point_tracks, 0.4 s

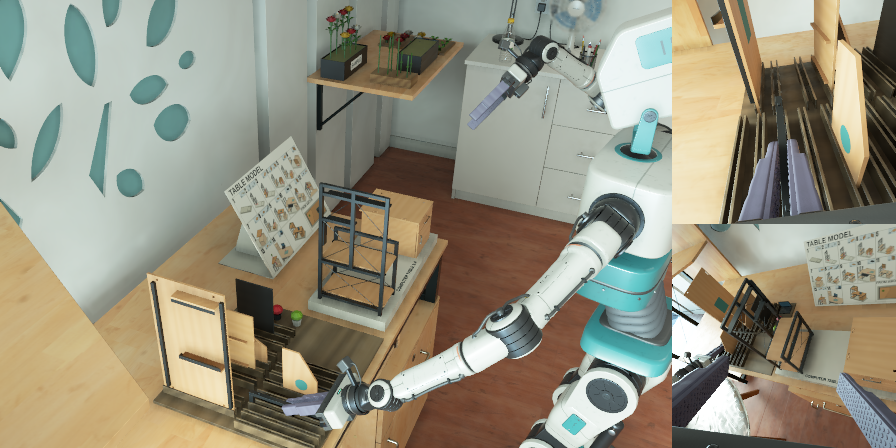R 371 -279 1886, -70 71 8, 15 4 99, 128. L -103 414 1596, -80 24 55, 40 -48 78, 9. Base. Camera 1248, 2 -85 -52
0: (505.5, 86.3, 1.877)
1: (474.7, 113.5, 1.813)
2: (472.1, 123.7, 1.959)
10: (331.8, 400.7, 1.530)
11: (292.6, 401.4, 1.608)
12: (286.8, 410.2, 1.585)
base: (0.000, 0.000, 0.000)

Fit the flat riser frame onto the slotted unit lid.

0: (505.5, 86.2, 1.877)
1: (474.7, 113.5, 1.813)
2: (472.1, 123.7, 1.959)
10: (332.0, 397.6, 1.523)
11: (291.7, 399.8, 1.598)
12: (287.7, 405.8, 1.582)
